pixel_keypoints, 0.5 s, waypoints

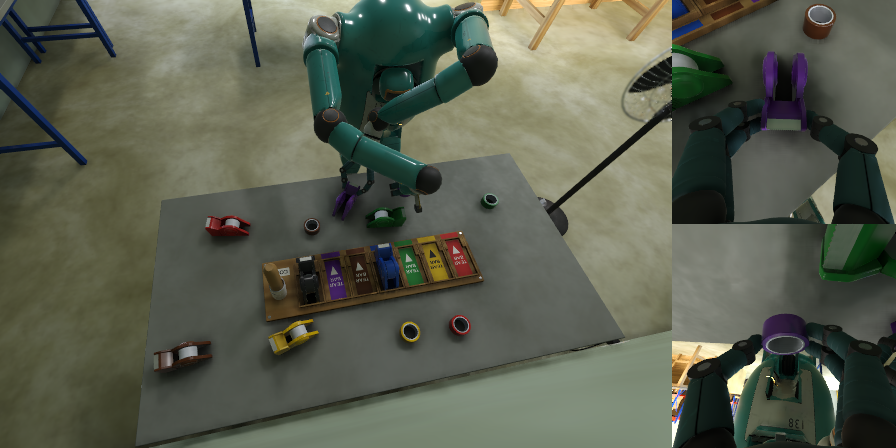R 234 -120 1022, -1 -4 100, -98 18 0, 44, tips 0 -30 145, 12 30 146, -12 31 146. L 57 -123 1041, -33 88 33, -89 -41 21, 38, tips 0 28 145, 12 -28 146, -12 -28 146. Base. Camera 879, 3 -50 -87

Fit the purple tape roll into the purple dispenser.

R546429461572432424559446451t500522494i500483496m500482496 L528394500510441499521449502t500476491i500520494m500520494 B500500500
